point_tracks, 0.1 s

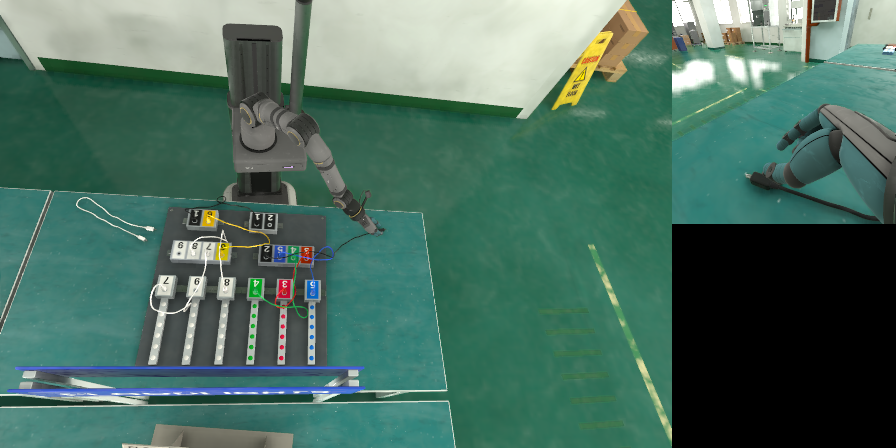R 177 19 1533, 58 16 80, 31 86 -40, 11, tips 13 23 104, 13 56 105, 5 37 62. Base. Camera 1366, 15 -46 -88
0: (363.3, 222.8, 1.438)
1: (377.5, 224.3, 1.539)
2: (380.3, 231.0, 1.527)
3: (0.013, 0.023, 0.104)
4: (0.013, 0.056, 0.105)
5: (0.005, 0.037, 0.062)
base: (0.000, 0.000, 0.000)

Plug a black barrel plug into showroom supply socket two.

0: (362.7, 223.6, 1.470)
1: (376.8, 225.2, 1.571)
2: (379.4, 231.8, 1.558)
4: (0.013, 0.057, 0.105)
